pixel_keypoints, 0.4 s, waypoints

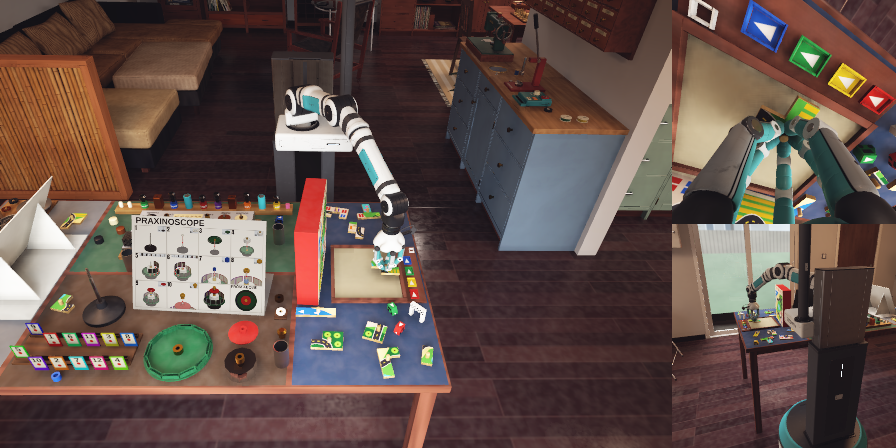R 172 143 1556, -5 82 57, -41 51 -76, 6, tips 0 -11 146, 11 -4 146, 6 9 146, -7 9 146, -11 -4 146. Base. Camera 1880, 2 -80 -60

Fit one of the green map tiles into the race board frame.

R552520501549559498547563503t500512493i483505489m489487489r510485488l517504489 B500500500
